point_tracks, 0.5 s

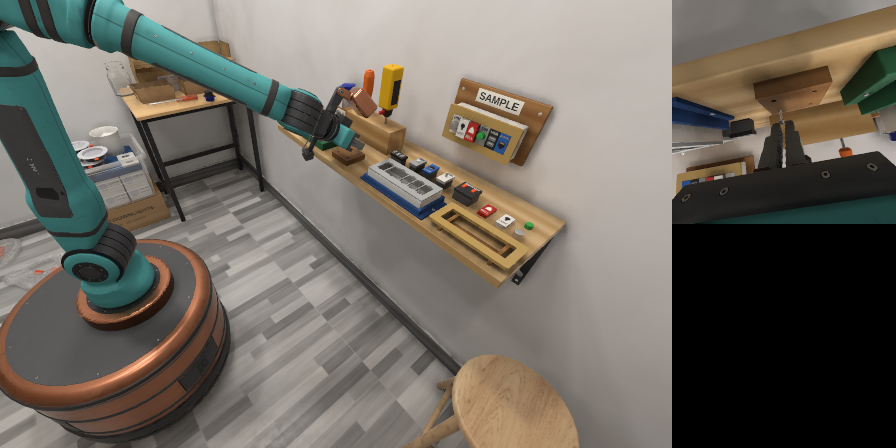R 61 -221 836, 63 10 77, -62 -54 57, 6. Base. Camera 1290, 4 -74 -67
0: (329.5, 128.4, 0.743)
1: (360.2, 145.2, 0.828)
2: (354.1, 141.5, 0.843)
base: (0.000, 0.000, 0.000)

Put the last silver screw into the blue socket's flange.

0: (314.4, 99.4, 0.712)
1: (347.9, 120.2, 0.798)
2: (341.7, 116.8, 0.813)
